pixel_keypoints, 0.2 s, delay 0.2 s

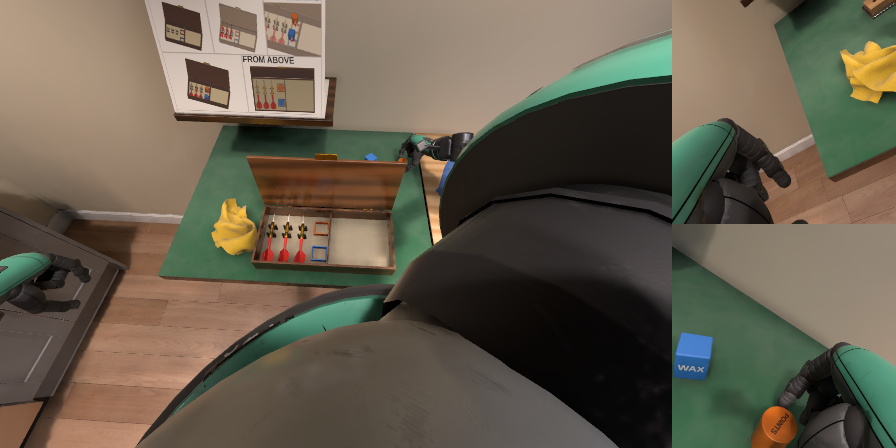R 228 -211 818, -30 40 87, -18 -92 36, 28, tips 15 16 125, 15 74 125, 6 43 74, -10 40 66, -21 39 60. L -461 118 431, -1 51 86, 9 86 -50, 17, tips 15 -24 125, 15 -69 125, 6 -43 74, -10 -41 66, -22 -39 59. Base. Head -35 59. Camera 636, 0 -50 -86

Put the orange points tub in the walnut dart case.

R588367498568412501565398496t500507500i500492500m500500500r500500500l501500500 L162561500238611503246584497t501500499i500501500m500500500r500500500l500500500 B500500500 E501500
